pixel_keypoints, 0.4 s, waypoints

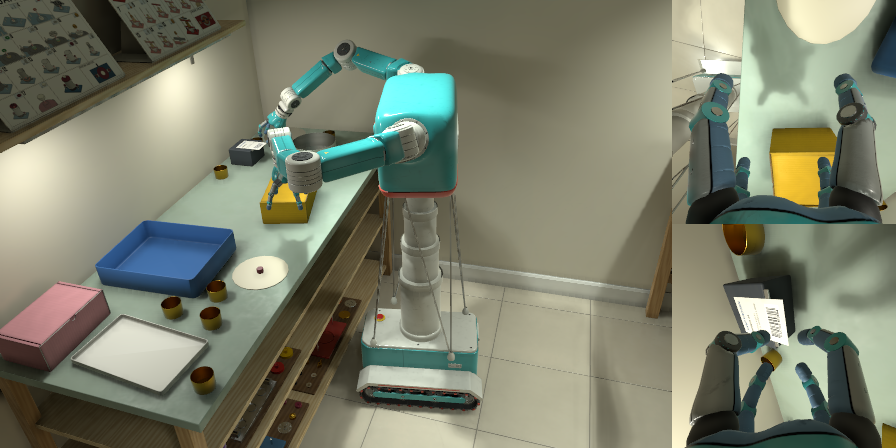R -295 -376 2501, -52 65 56, 23 74 -64, 44, tips 0 -29 123, 29 0 123, 0 28 123, -29 0 123. L -160 -83 1919, 7 85 53, -79 37 -49, 126, tips 0 73 124, 73 0 123, 0 -73 123, -72 0 123. Base. Camera 1084, -8 -85 -52

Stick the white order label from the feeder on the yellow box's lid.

R439338504426362505429374510t500500500i500500500m500500500r500500500 L446415493431476493468453493t500499500i500500500m500501500r500500500 B500500500
